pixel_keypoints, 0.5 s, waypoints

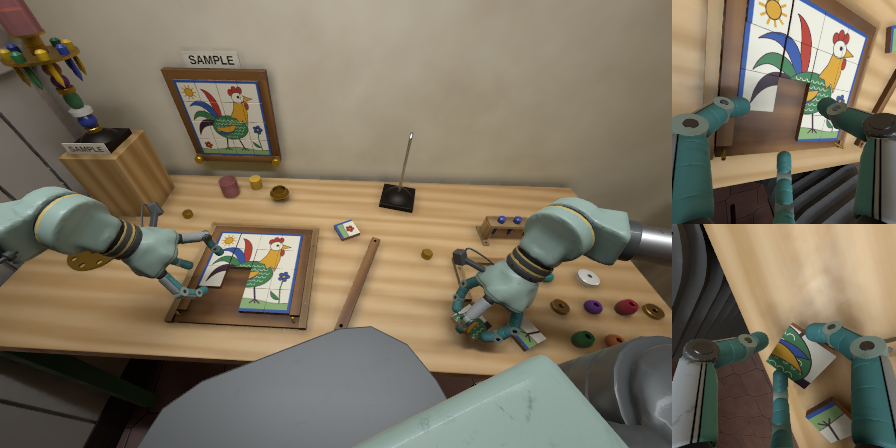R 256 192 526, -34 78 52, 78 -8 63, 49, tips 0 -26 144, 33 14 146, -33 14 146. L -280 92 567, 38 41 83, 66 -75 7, 77, tips 0 46 147, 40 -24 147, -41 -24 147. Base. Head -21 47. Camera 571, 0 -68 -73

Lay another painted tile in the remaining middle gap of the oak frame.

R620504550570543626591558556t500500500i486497497m514497497 L286502613358515564331551600t500499500i499501500m501500500 B500500500
